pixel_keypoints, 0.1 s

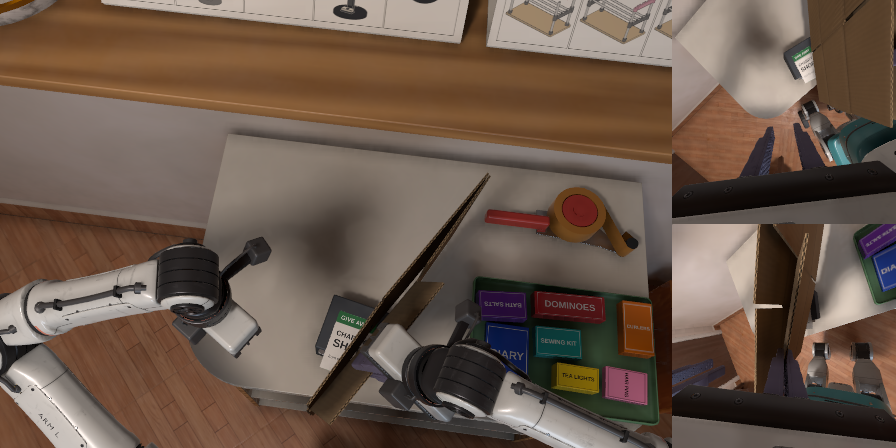R 41 201 885, -38 14 91, 70 70 18, 3. L -156 157 893, 0 38 92, 76 60 -25, 36. Base. Camera 1239, 1 -38 -92

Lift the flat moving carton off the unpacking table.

R568718500523702501532714500 L376629500405679500378642500 B500500500
